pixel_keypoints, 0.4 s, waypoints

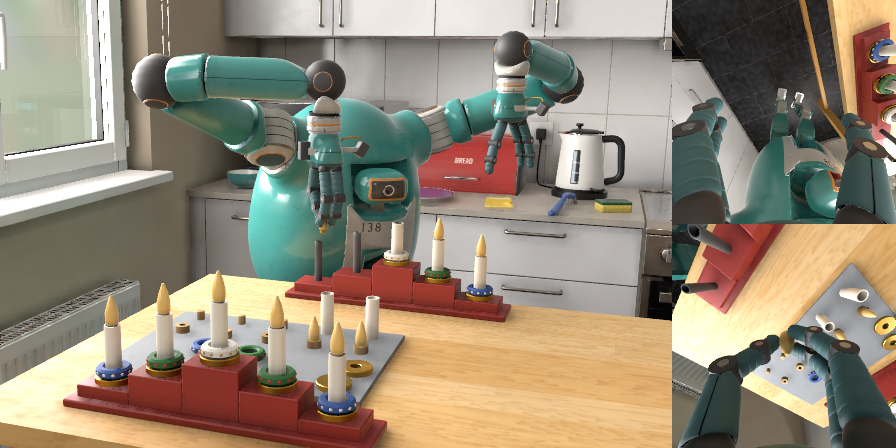R -23 -14 1448, -2 98 20, 42 19 -89, 8, tips 0 -13 145, 12 12 146, -12 13 147. L 359 -125 1715, 0 98 19, -66 14 -74, 126, tips 0 75 145, 12 -74 147, -12 -74 147. Base. Camera 467, 1 -98 -20

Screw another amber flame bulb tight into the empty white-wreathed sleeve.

R535375542528471536538473547t500505498i500496499m500495498 L672323500 B500500500
